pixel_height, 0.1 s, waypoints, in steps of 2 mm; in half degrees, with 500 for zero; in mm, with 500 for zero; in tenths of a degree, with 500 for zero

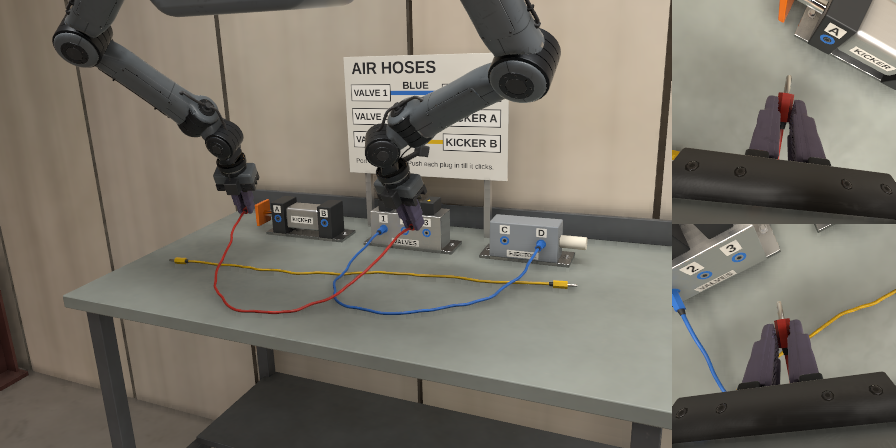R 140 452 1404, 31 89 33, 74 -1 -67, 14. L -253 455 1619, 9 89 44, 98 0 -20, 14. Base. Camera 1420, -2 30 95, 100 6 0

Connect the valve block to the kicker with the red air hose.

R400221476501475501486 L255209474501524500486 B500500500
